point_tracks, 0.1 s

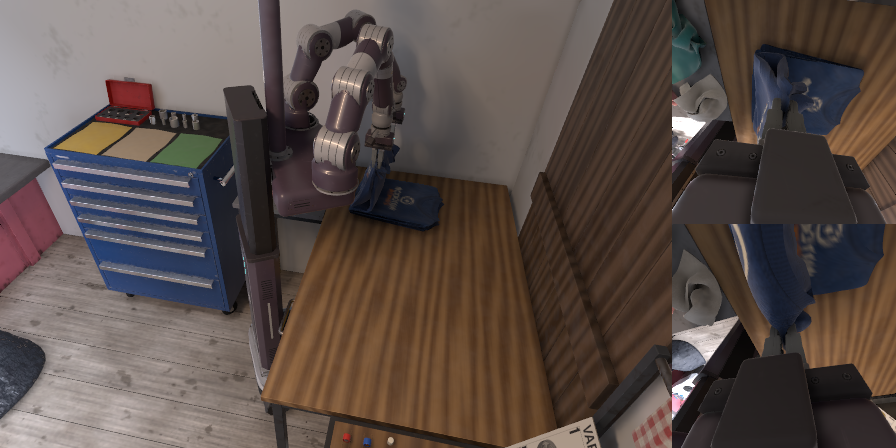R 149 -220 1553, -4 77 64, 96 21 -19, 10. L 211 -350 1713, -4 77 63, 96 21 -19, 10. Base. Camera 1865, 3 -77 -64
0: (379.3, 132.7, 1.477)
1: (371.9, 161.8, 1.556)
2: (380.0, 163.3, 1.550)
10: (391.4, 107.8, 1.637)
11: (391.3, 136.6, 1.710)
12: (383.9, 135.3, 1.716)
base: (0.000, 0.000, 0.000)

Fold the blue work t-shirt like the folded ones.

0: (383.0, 137.8, 1.484)
1: (376.0, 166.6, 1.563)
2: (383.1, 167.8, 1.557)
10: (394.5, 112.5, 1.644)
11: (394.1, 140.9, 1.718)
12: (387.6, 139.8, 1.723)
